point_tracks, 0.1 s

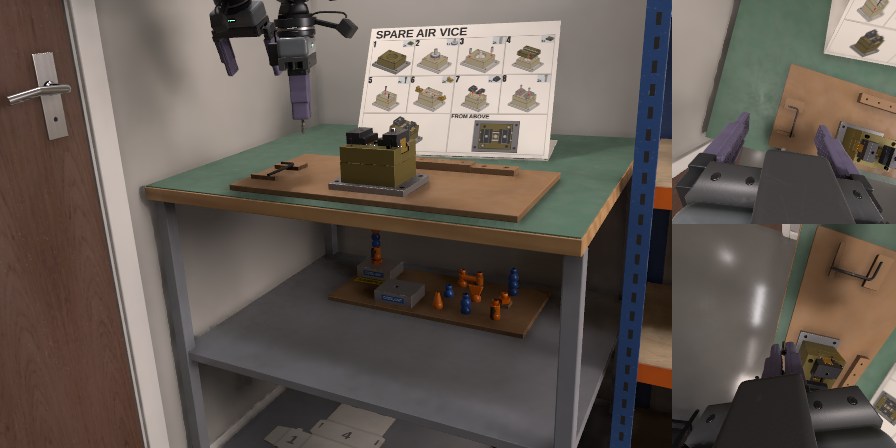R -58 -190 1129, 6 95 32, 11 -33 94, 8. L -158 -304 1297, 21 76 62, 91 8 -41, 94. Base. Camera 341, -6 -95 -32
0: (295.5, 36.8, 1.091)
1: (299.5, 111.7, 1.116)
2: (302.1, 108.9, 1.143)
10: (234.9, 7.0, 1.223)
11: (279.5, 65.7, 1.273)
12: (229.0, 66.7, 1.320)
base: (0.000, 0.000, 0.000)

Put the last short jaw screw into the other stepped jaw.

0: (299.4, 36.4, 1.095)
1: (306.8, 110.5, 1.124)
2: (303.6, 109.0, 1.142)
10: (235.0, 7.0, 1.222)
11: (279.6, 65.7, 1.273)
12: (229.1, 66.7, 1.320)
